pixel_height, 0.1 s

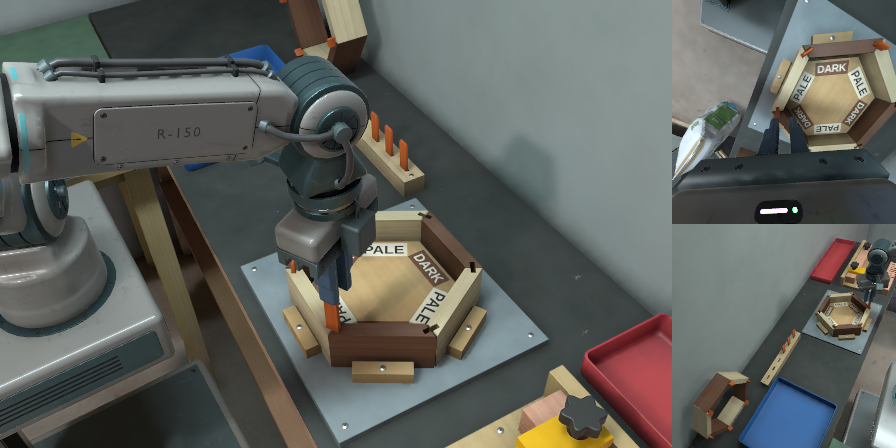R -36 533 480, 0 100 0, 55 0 84, 14. Camera 654, -4 68 73, 100 7 0

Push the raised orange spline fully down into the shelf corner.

R336298097500500500500
